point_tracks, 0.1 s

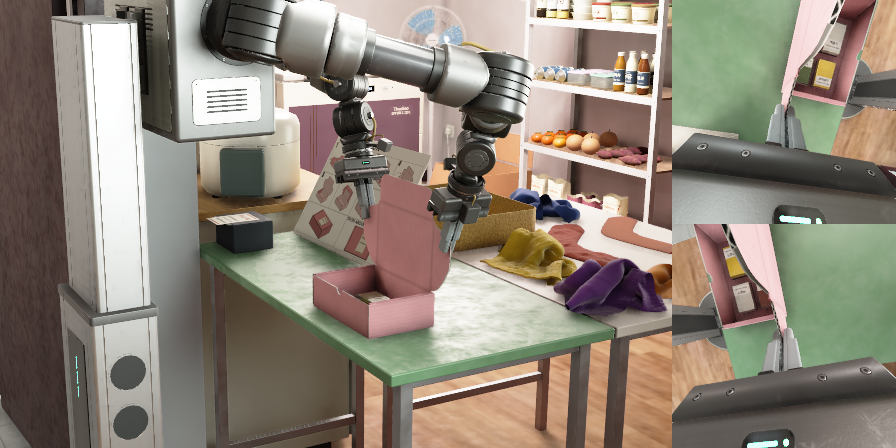R 214 40 2001, -20 83 52, 87 -9 48, 2. L 70 -24 2255, 15 98 -8, -87 10 -48, 2. Base. Camera 707, 0 -97 -24
0: (462.2, 191.1, 1.939)
1: (441.2, 244.4, 1.996)
2: (450.7, 243.3, 2.006)
10: (358.6, 157.9, 2.265)
11: (362.9, 212.3, 2.250)
12: (371.5, 211.4, 2.260)
base: (0.000, 0.000, 0.000)

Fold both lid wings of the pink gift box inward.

0: (461.3, 190.9, 1.938)
1: (441.2, 244.1, 1.995)
2: (449.9, 243.1, 2.005)
10: (356.8, 158.3, 2.263)
11: (362.4, 212.6, 2.248)
12: (370.2, 211.7, 2.259)
